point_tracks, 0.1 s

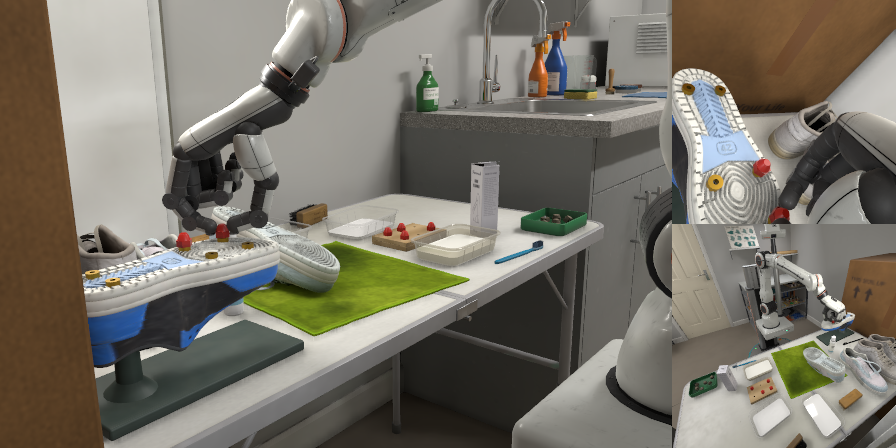R -146 14 842, 0 97 24, -100 -1 5, 2, tips 24 49 154, 26 82 157, 9 63 97, -14 58 86, -31 57 78. Base. Camera 1072, -3 -97 -24
0: (217.3, 140.0, 0.814)
1: (229.8, 233.9, 0.842)
2: (213.0, 233.7, 0.843)
3: (0.024, 0.049, 0.154)
4: (0.026, 0.082, 0.157)
5: (0.009, 0.063, 0.097)
6: (-0.014, 0.058, 0.086)
7: (-0.031, 0.057, 0.078)
base: (0.000, 0.000, 0.000)

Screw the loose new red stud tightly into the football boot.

0: (218.7, 140.9, 0.812)
1: (230.0, 235.0, 0.840)
2: (215.3, 234.1, 0.844)
3: (0.025, 0.053, 0.153)
4: (0.027, 0.077, 0.155)
7: (-0.030, 0.057, 0.078)
